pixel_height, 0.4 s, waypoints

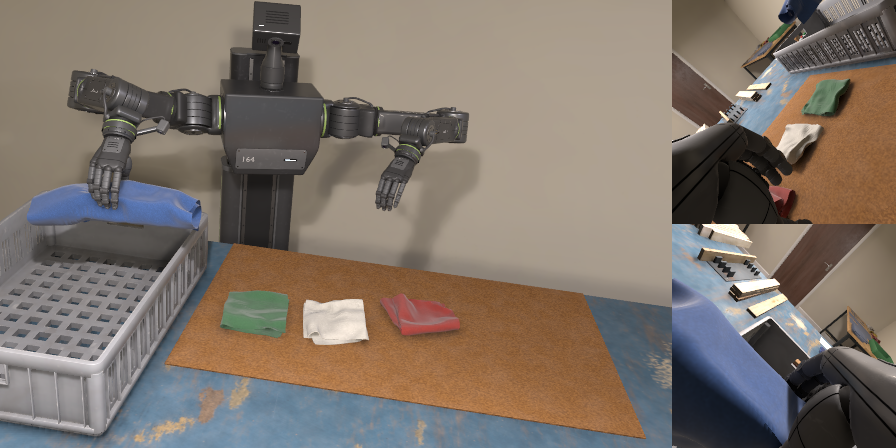R -368 543 1215, 0 99 -11, -1 -11 -99, 57, tips 16 -1 105, 17 69 106, 3 68 106, -10 68 102, -23 63 91. L 185 630 1529, -8 99 -15, 44 17 88, 40, tips 13 -13 104, 18 -66 105, 3 -65 105, -11 -66 102, -23 -68 92. Base. Camera 807, 4 41 91, 99 -10 0

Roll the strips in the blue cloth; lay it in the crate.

R102200264498500500485t498535497i500482497m500488497r500496500l500499500 L384202178t500500500i500500501m500500500r501500499l500500500
